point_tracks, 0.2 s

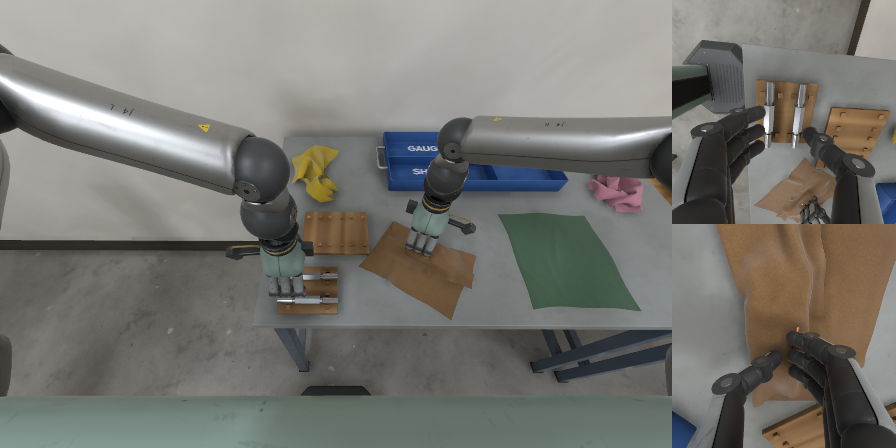R 219 51 739, 1 64 77, -45 69 -57, 5, tips 0 -11 144, 23 12 147, 0 11 147, -23 11 147. L -93 104 599, 0 52 86, -1 -86 52, 43, tips 0 31 145, 23 -30 147, 0 -30 147, -23 -30 147. Base. Head 0 54. Camera 668, 0 -58 -81
0: (431.4, 211.7, 0.647)
1: (421.0, 239.3, 0.746)
2: (418.2, 246.3, 0.732)
3: (0.000, -0.011, 0.144)
4: (0.023, 0.012, 0.147)
5: (0.000, 0.011, 0.147)
6: (-0.023, 0.011, 0.147)
10: (281.4, 247.2, 0.496)
11: (291.8, 258.9, 0.615)
12: (289.6, 287.4, 0.582)
13: (0.000, 0.031, 0.145)
14: (0.023, -0.030, 0.147)
15: (0.000, -0.030, 0.147)
16: (-0.023, -0.030, 0.147)
base: (0.000, 0.000, 0.000)
head: (-0.001, 0.949)

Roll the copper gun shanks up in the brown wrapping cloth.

0: (431.5, 211.4, 0.649)
1: (421.4, 238.6, 0.749)
2: (418.2, 246.5, 0.733)
3: (0.000, -0.014, 0.145)
4: (0.023, 0.011, 0.147)
5: (0.000, 0.012, 0.147)
10: (281.5, 247.1, 0.496)
11: (291.8, 258.8, 0.615)
12: (289.7, 287.3, 0.582)
head: (-0.003, 0.949)
